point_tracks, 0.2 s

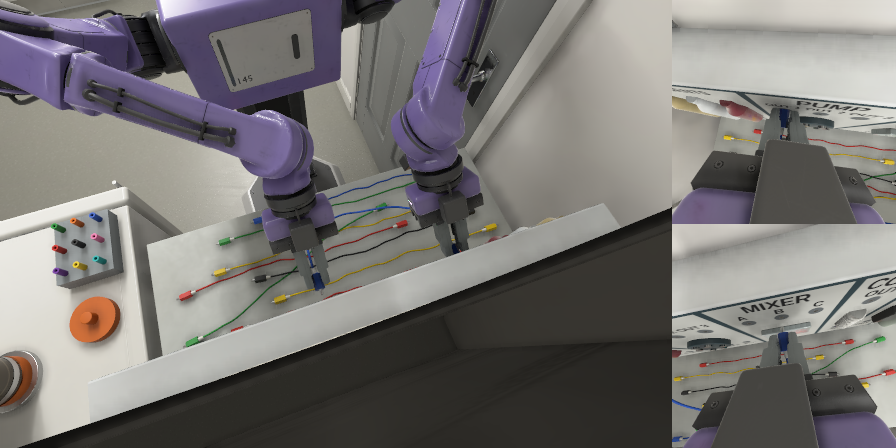R -31 80 522, 21 85 49, -95 30 -12, 14. L 191 36 542, 34 80 50, -93 36 7, 15. Base. Camera 776, 0 -37 -93
0: (294.3, 207.6, 0.464)
1: (325.3, 271.2, 0.524)
2: (304.3, 278.2, 0.520)
10: (439.1, 181.8, 0.483)
11: (443.0, 249.1, 0.544)
12: (463.4, 241.6, 0.541)
base: (0.000, 0.000, 0.000)

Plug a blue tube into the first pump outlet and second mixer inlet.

0: (296.1, 213.2, 0.464)
1: (325.0, 276.3, 0.525)
2: (307.6, 282.1, 0.522)
10: (440.8, 181.8, 0.480)
11: (446.8, 249.2, 0.539)
12: (463.8, 243.0, 0.537)
